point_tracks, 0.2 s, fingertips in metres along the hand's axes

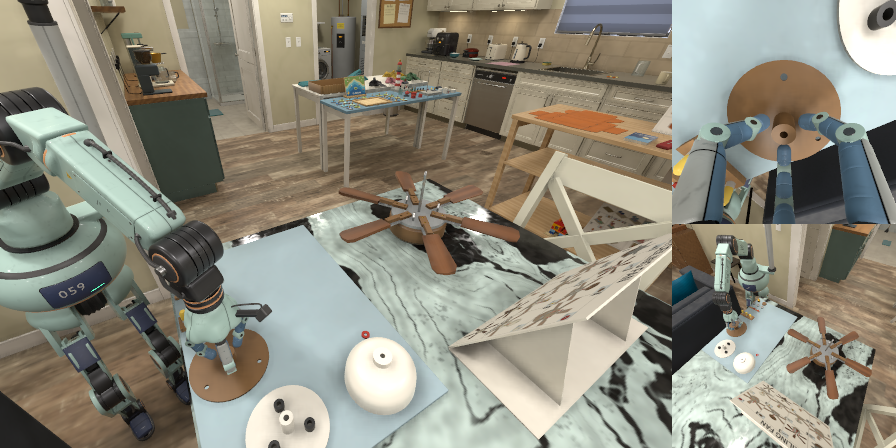R -211 248 579, 1 82 57, -49 50 -71, 39, tips 0 -27 147, 24 14 147, -24 14 146. Base. Camera 574, 0 -82 -57
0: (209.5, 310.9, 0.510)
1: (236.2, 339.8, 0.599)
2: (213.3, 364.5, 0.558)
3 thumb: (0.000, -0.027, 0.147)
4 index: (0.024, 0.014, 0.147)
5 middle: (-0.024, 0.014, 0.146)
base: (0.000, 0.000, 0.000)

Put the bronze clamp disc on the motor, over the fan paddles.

0: (209.5, 310.9, 0.510)
1: (230.9, 345.4, 0.589)
2: (219.2, 358.1, 0.568)
3 thumb: (0.000, -0.015, 0.147)
4 index: (0.014, 0.008, 0.147)
5 middle: (-0.014, 0.008, 0.146)
